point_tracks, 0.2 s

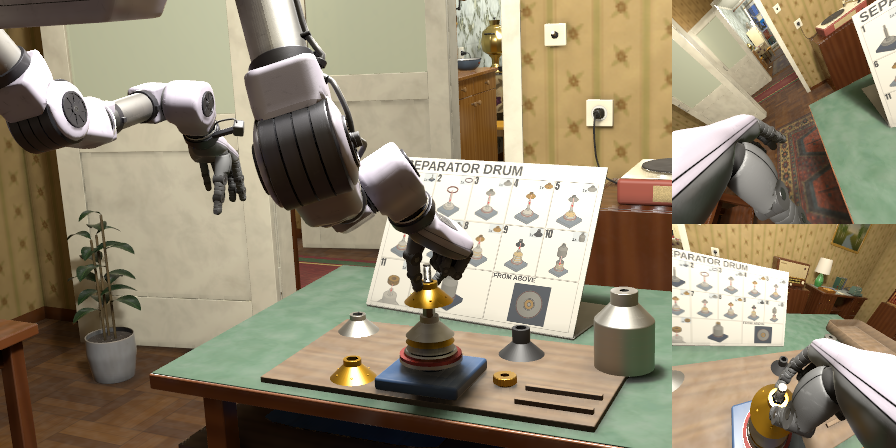R 138 83 1427, -11 84 53, 92 -12 37, 11, tips 14 27 124, 22 61 126, 5 45 63, -12 43 56, -28 40 51. L -201 -42 1813, 6 97 22, -21 23 -95, 96, tips 15 12 123, 26 -105 124, 5 -106 125, -16 -106 122, -40 -102 103. Base. Camera 575, -6 -97 -22
0: (443.5, 210.2, 1.363)
1: (420.3, 281.3, 1.421)
2: (438.8, 278.4, 1.433)
3: (0.014, 0.027, 0.124)
4: (0.022, 0.061, 0.126)
5: (0.005, 0.045, 0.063)
6: (-0.012, 0.043, 0.056)
7: (-0.028, 0.040, 0.051)
10: (220.9, 136.1, 1.786)
11: (216.6, 207.2, 1.758)
12: (236.2, 194.0, 1.868)
13: (0.015, 0.012, 0.123)
14: (0.026, -0.105, 0.124)
15: (0.005, -0.106, 0.125)
16: (-0.016, -0.106, 0.122)
17: (-0.040, -0.102, 0.103)
base: (0.000, 0.000, 0.000)

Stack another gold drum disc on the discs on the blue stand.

0: (444.2, 231.7, 1.370)
1: (424.4, 301.0, 1.430)
2: (436.4, 299.0, 1.438)
3: (0.018, 0.046, 0.119)
4: (0.021, 0.044, 0.119)
7: (-0.027, 0.040, 0.050)
10: (220.8, 136.0, 1.786)
11: (216.5, 207.1, 1.758)
12: (236.1, 194.0, 1.868)
